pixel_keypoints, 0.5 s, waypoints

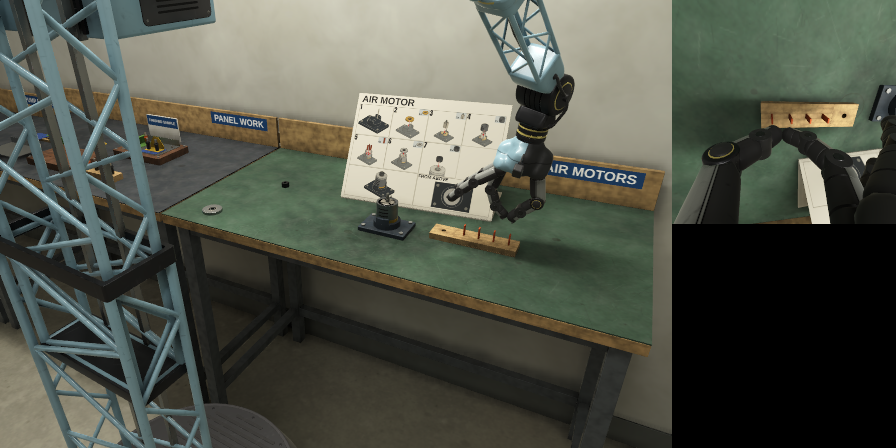R 384 -27 1159, -9 85 52, -87 -32 37, 0, tips 0 -14 174, 30 122 158, 0 7 175, -30 123 158. Camera 625, -2 -88 -47

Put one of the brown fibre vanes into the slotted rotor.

R689422504680497503669490506t500497502i500503499m500508504r500501498
